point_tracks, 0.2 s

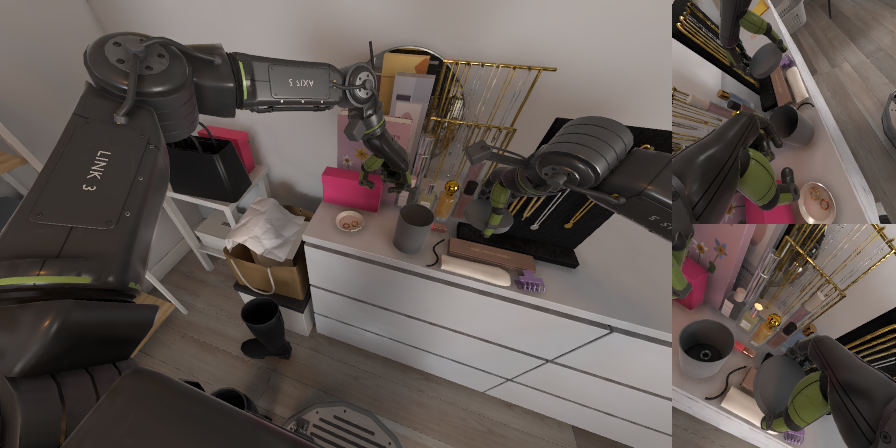R 305 -20 500, 0 70 72, 32 -68 66, 82, tips 15 -1 125, 21 95 126, 4 97 125, -12 91 122, -27 91 109. L 100 -75 558, -15 66 73, -98 -21 -1, 17, tips 17 -25 107, 17 -69 108, 7 -43 74, -10 -40 66, -21 -40 59. Camera 518, 0 -70 -72
0: (515.8, 161.4, 0.414)
1: (486.9, 230.5, 0.466)
2: (482.8, 197.8, 0.533)
3: (0.015, -0.001, 0.125)
4: (0.021, 0.095, 0.126)
5: (0.004, 0.097, 0.125)
6: (-0.012, 0.091, 0.122)
7: (-0.027, 0.091, 0.109)
10: (396.5, 142.5, 0.470)
11: (371.0, 188.4, 0.557)
12: (386.6, 191.8, 0.558)
13: (0.017, -0.025, 0.107)
14: (0.017, -0.069, 0.108)
15: (0.007, -0.043, 0.074)
16: (-0.010, -0.040, 0.066)
17: (-0.021, -0.040, 0.059)

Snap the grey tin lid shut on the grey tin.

0: (490.2, 155.6, 0.431)
1: (465.0, 220.3, 0.489)
2: (464.0, 193.9, 0.546)
3: (0.016, 0.045, 0.119)
4: (0.020, 0.069, 0.125)
5: (0.004, 0.081, 0.125)
6: (-0.011, 0.086, 0.122)
7: (-0.027, 0.093, 0.108)
10: (372.5, 137.7, 0.467)
11: (348.9, 184.2, 0.555)
12: (367.8, 188.5, 0.555)
13: (0.016, -0.019, 0.107)
14: (0.017, -0.075, 0.108)
15: (0.007, -0.043, 0.073)
17: (-0.021, -0.039, 0.060)
